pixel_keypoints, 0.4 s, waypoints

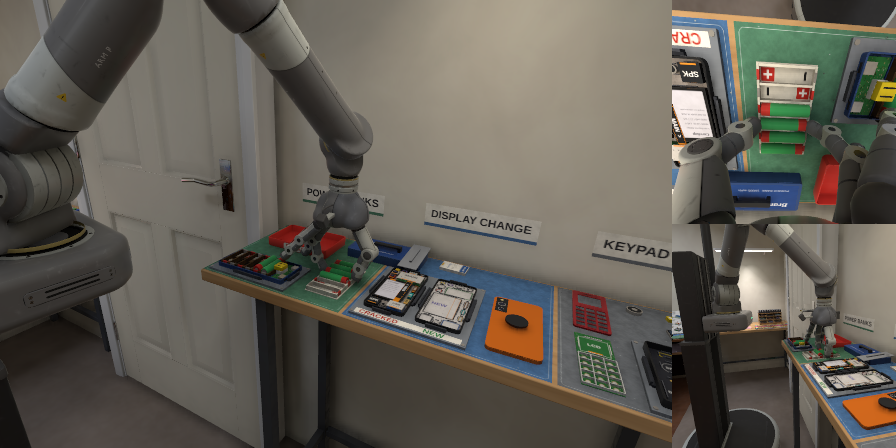R 8 94 832, -4 93 36, -88 -21 43, 59, tips 0 -42 175, 30 122 159, 0 40 178, -30 107 171. Base. Camera 406, 2 -94 -35

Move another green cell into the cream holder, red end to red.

R505485498520570497485554500t500495500i500500501m500505500r500500501 B500500500
